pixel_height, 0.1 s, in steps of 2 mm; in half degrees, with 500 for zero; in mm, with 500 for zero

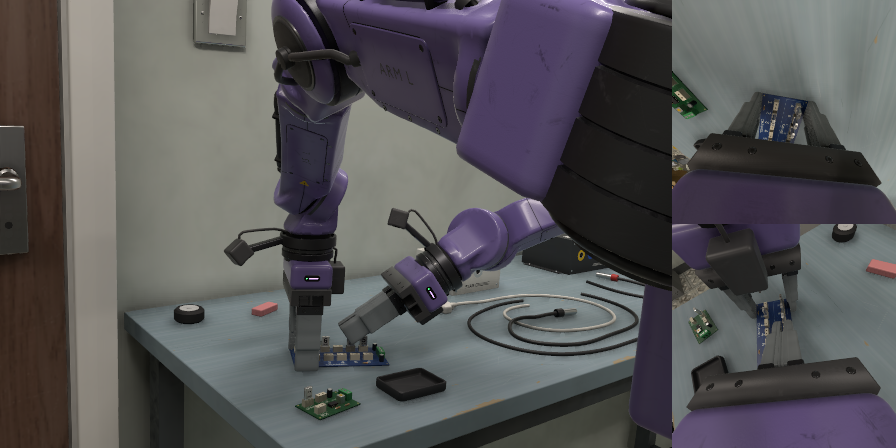R 34 292 838, -80 58 -15, -18 1 98, 3. L -27 313 809, -1 100 0, -17 0 98, 59. Camera 1125, 1 18 98, 100 -5 0

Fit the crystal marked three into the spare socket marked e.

R351329416500500499515 L302353403500500500490
